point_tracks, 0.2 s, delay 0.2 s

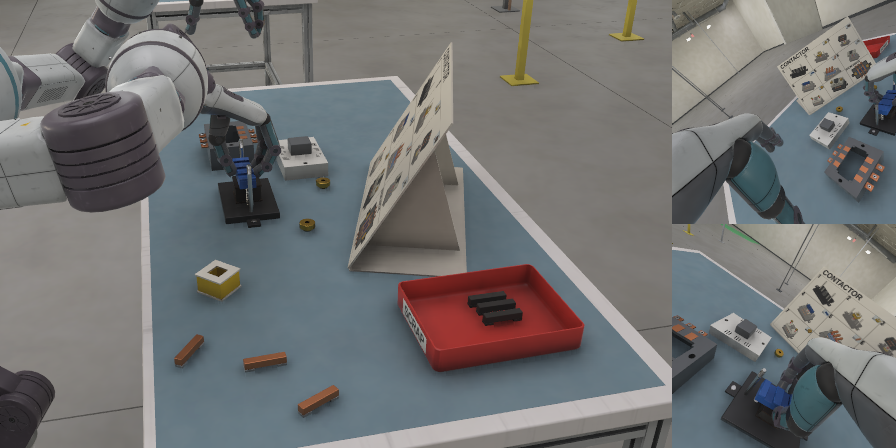R -171 -109 1426, 0 87 49, 97 -11 20, 25, tips 21 34 153, 30 79 155, 6 81 154. L -245 -423 1656, 0 87 49, -99 -7 13, 119, tips 21 14 152, 30 -130 154, 6 -130 154. Base. Camera 676, 0 -87 -49
0: (239.0, 103.1, 1.367)
1: (230.9, 165.4, 1.421)
2: (255.3, 163.0, 1.430)
3: (0.021, 0.034, 0.153)
4: (0.030, 0.079, 0.155)
5: (0.006, 0.081, 0.154)
10: (217.1, -30.2, 1.598)
11: (190.4, 26.1, 1.665)
12: (252.8, 28.4, 1.647)
13: (0.021, 0.014, 0.152)
14: (0.030, -0.130, 0.154)
15: (0.006, -0.130, 0.154)
base: (0.000, 0.000, 0.000)

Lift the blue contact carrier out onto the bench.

0: (237.4, 83.2, 1.347)
1: (233.4, 146.8, 1.403)
2: (250.0, 145.3, 1.409)
3: (0.023, 0.048, 0.150)
4: (0.030, 0.070, 0.152)
5: (0.006, 0.078, 0.153)
